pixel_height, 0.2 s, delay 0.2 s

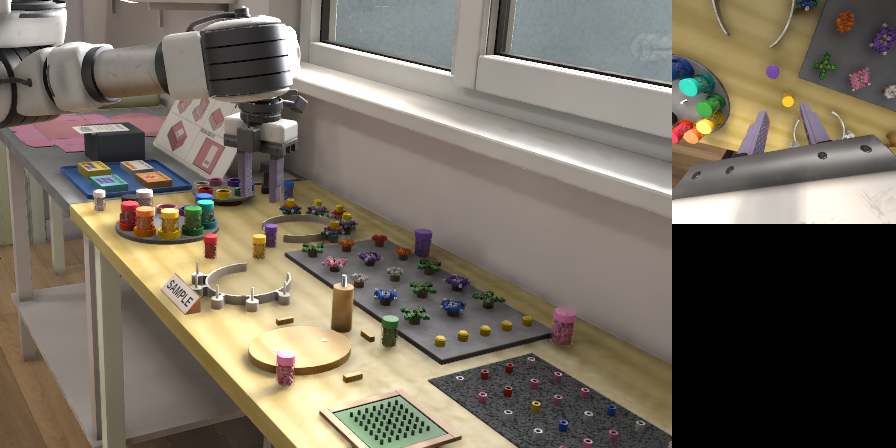R -104 375 1314, 2 100 4, 88 0 -47, 44. Base. Camera 488, 2 31 95, 100 -5 0

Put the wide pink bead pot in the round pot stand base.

R313205111502511498500 B500500500
